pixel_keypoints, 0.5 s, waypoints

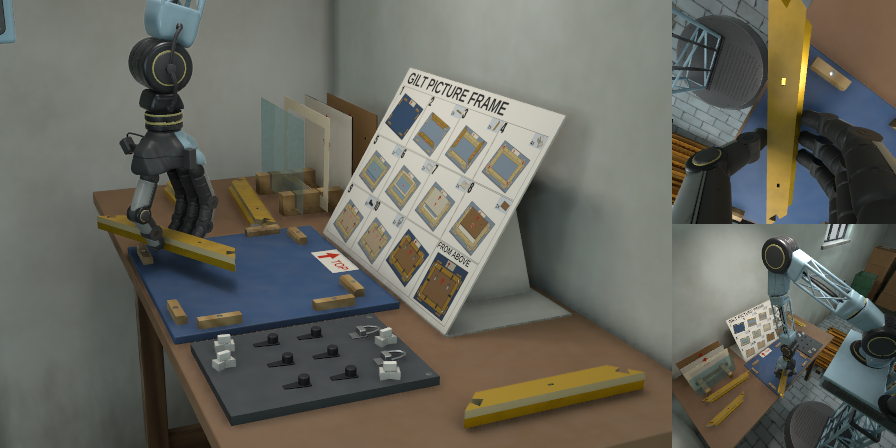R -273 15 1487, 0 95 31, 63 -24 74, 36, tips 0 -31 175, 30 29 178, 0 29 178, -30 29 178. Base. Camera 538, 0 -95 -31

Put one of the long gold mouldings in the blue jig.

R339432457329544467355538450t500521493i500488497m500488497r500488497 B500500500
